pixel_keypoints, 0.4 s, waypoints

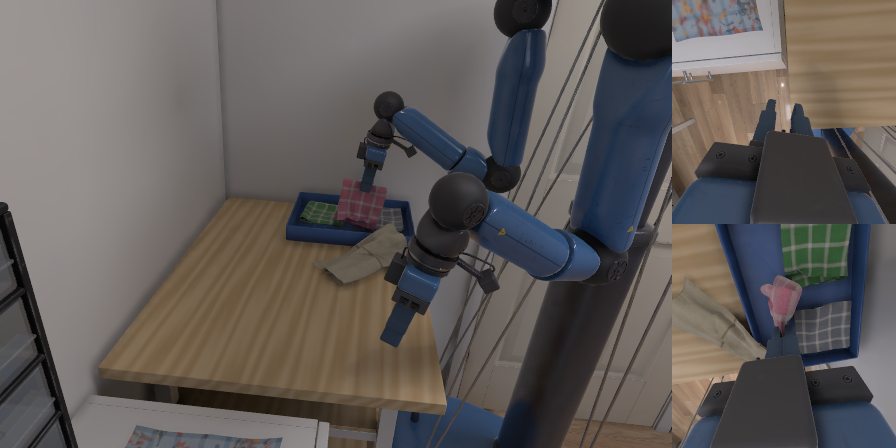R 81 -102 1206, -22 84 49, 9 -48 87, 4. L 88 160 668, -32 85 42, 32 -32 89, 24. Base. Camera 583, 6 -90 -44

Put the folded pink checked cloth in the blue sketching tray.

R531397592526456589527451587 B500500500
